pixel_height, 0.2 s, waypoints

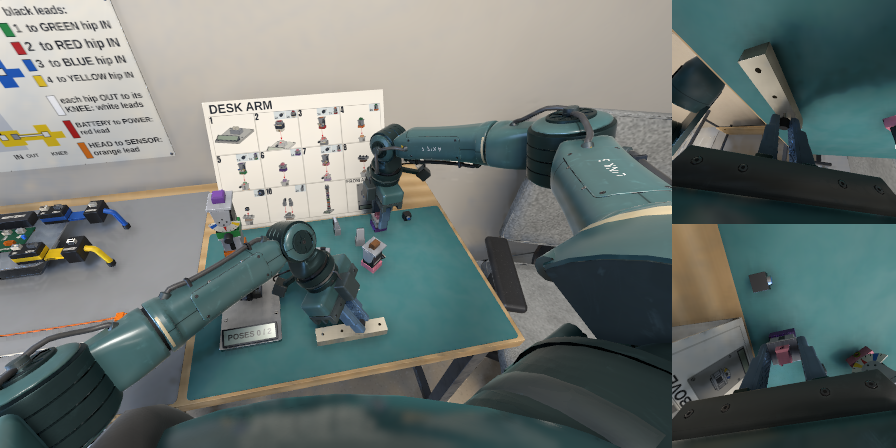R 108 531 552, 1 100 1, 26 1 -96, 36. L 43 523 273, 54 82 -20, 35 0 94, 13. Base. Head -30 45. Camera 563, 0 71 71, 100 0 0

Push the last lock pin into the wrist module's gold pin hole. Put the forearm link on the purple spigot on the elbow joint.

R379217032500500500465 L359320040500500500487 B500500500 E501500
